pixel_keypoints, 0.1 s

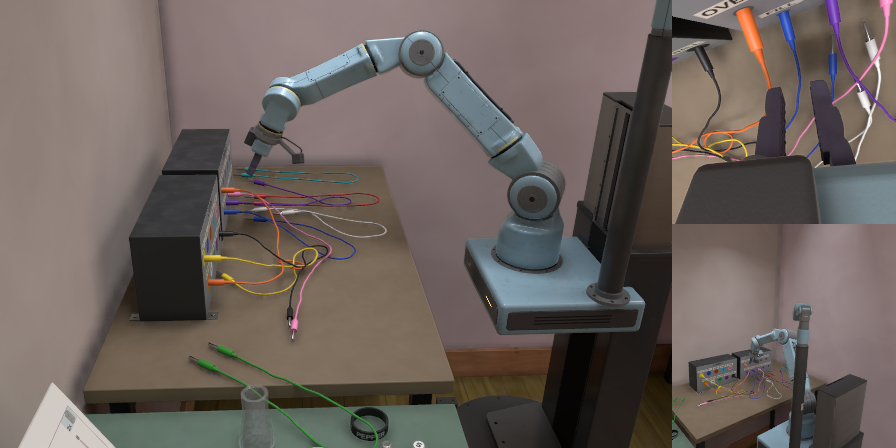R -204 -132 1631, -43 80 41, 7 -42 90, 20. Base. Camera 748, 1 -90 -43

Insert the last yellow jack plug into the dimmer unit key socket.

R435365466413434470417425471 B500500500
